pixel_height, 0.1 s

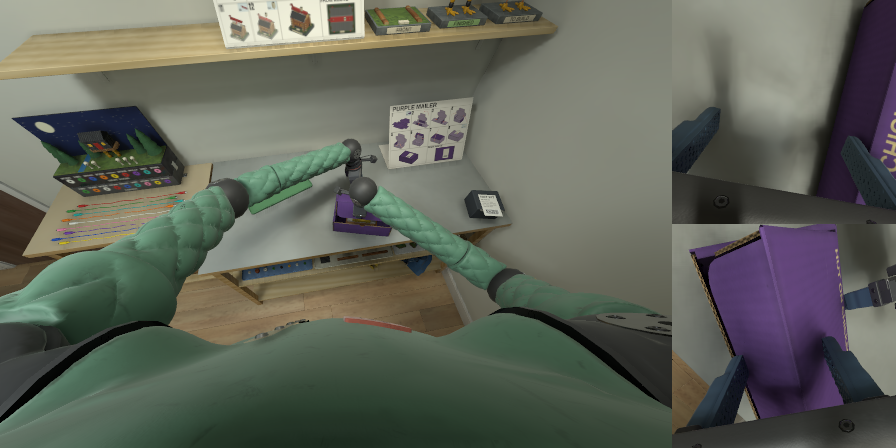R 92 736 514, 4 93 37, 11 -37 92, 67. L 110 818 699, 26 97 -4, -13 0 -99, 109. Base. Camera 887, 0 86 51, 100 0 0

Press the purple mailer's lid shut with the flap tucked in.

R358209135512500498485 L359184068501500500501 B500500500
